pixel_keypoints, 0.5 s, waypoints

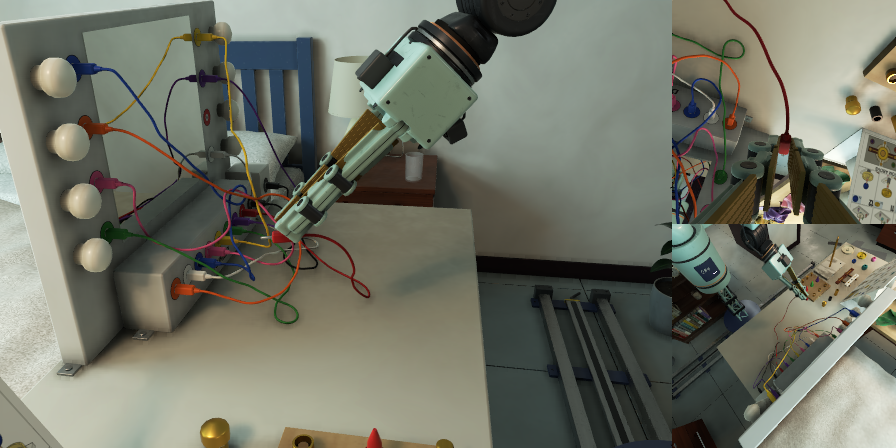R -47 -8 670, -67 71 22, 12 40 -91, 12. Camera 479, -2 -91 -41

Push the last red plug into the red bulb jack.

R561304709505388708504394729
